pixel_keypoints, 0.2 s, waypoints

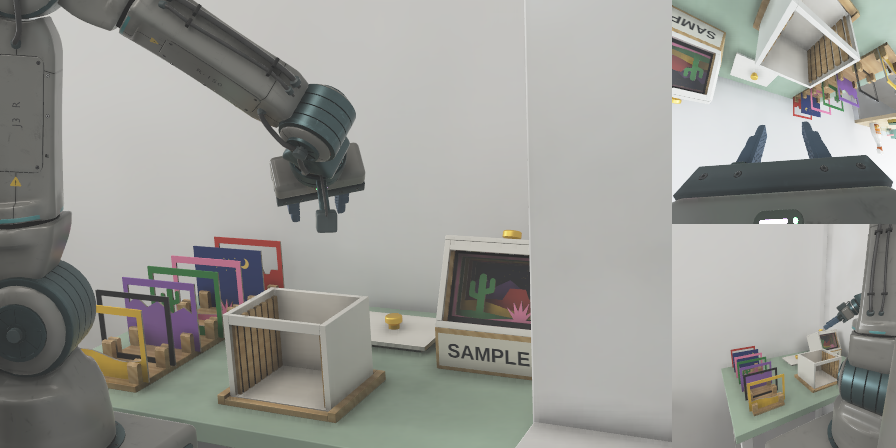R -25 -22 1339, -2 41 91, -98 19 -10, 50. Base. Camera 1420, -7 -97 -23

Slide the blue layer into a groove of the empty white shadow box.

R464397542490460536442481533 B500500500
